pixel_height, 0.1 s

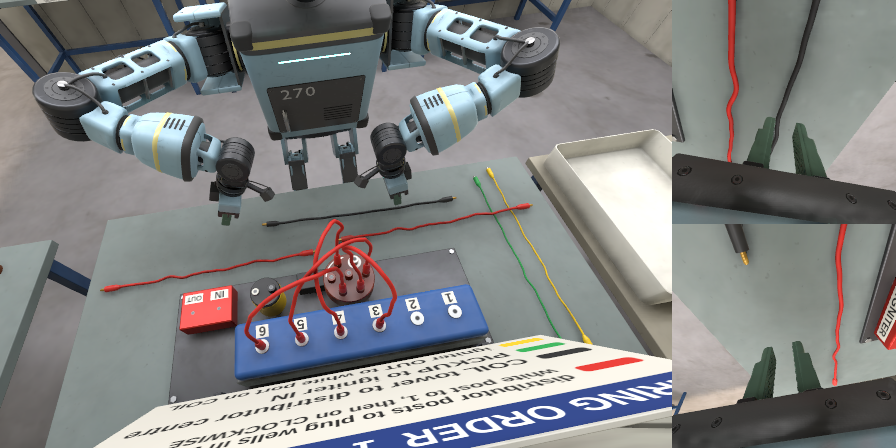R -314 664 455, -40 91 -6, 14 -1 -99, 22. L 137 705 536, 20 98 4, -19 0 98, 23. Base. Camera 765, -4 84 54, 100 4 0

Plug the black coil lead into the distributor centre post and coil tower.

R239214092500501500500 L414191065501500491500
